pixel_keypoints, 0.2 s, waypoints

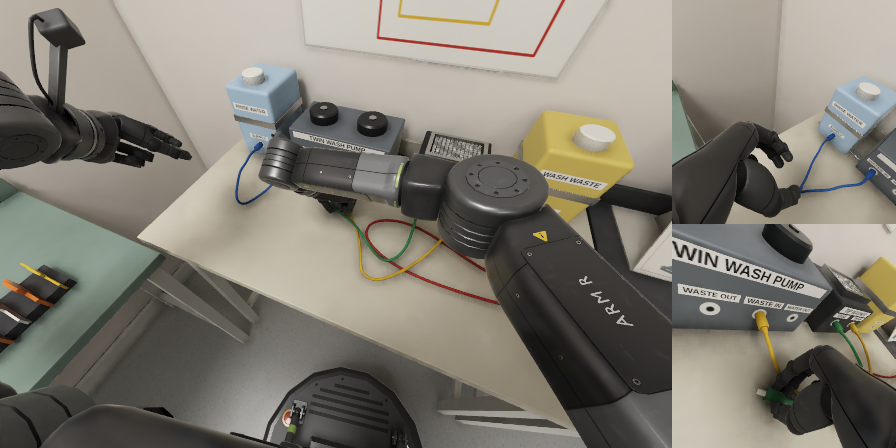R 0 -42 615, 0 54 84, 91 -35 23, 8, tips 15 34 124, 25 57 126, 6 58 124, -10 40 62, -21 40 56. L -282 -131 441, 52 13 84, 73 45 -52, 29, tips 15 -25 125, 24 -69 126, 6 -69 125, -10 -40 66, -22 -39 59. Base. Head 12 46. Camera 482, -2 -60 -80

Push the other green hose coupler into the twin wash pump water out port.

R499423505496476505503473502t503528488i496484494m499489495r500500498l500500499 L249339501t500500500i500500500m500500500r500501500l500500500 B500500500
